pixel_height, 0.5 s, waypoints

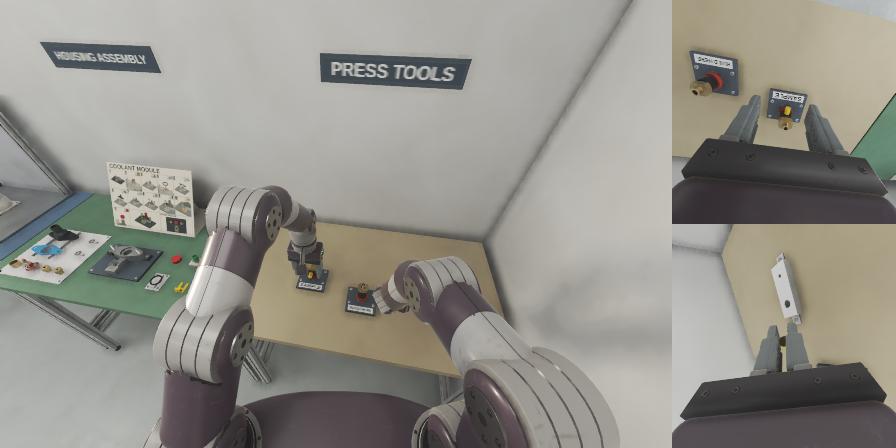R 244 739 444, 50 70 51, -23 68 -70, 12. L -87 669 473, 1 100 1, -98 0 18, 60. Base. Camera 871, 0 70 72, 100 0 0

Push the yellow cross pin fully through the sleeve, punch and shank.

R384302120536541555488 L307270201500500500500 B500500500
